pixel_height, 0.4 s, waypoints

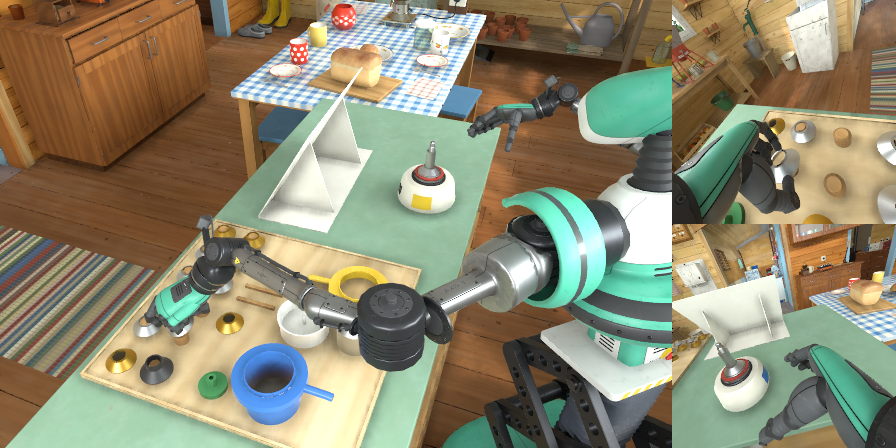R 412 719 1254, -57 65 -50, -68 -4 73, 96, tips 15 -12 123, 21 106 124, 4 106 125, -13 107 122, -28 104 102. L -306 799 690, -8 98 19, 92 0 40, 25, tips 16 -19 107, 17 -74 107, 6 -45 63, -10 -43 56, -22 -42 51. Base. Camera 858, 0 63 78, 100 0 0

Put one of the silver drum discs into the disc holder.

R489138139t500500500 L247270091496545507485t500494498i501506498m500500500r500500500l501501501 B500500500
